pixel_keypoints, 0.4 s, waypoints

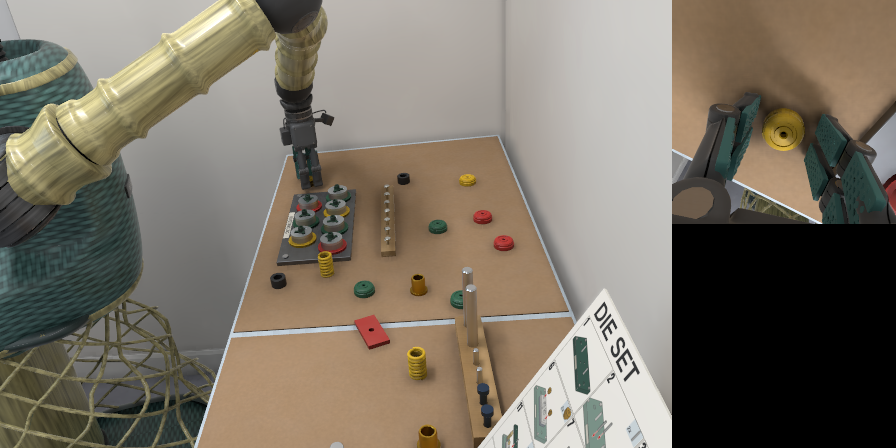R -66 -117 1556, 13 86 49, 23 46 -86, 54. Base. Camera 676, -13 -86 -49

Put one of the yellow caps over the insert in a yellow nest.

R464359501470422494474434508 B500500500
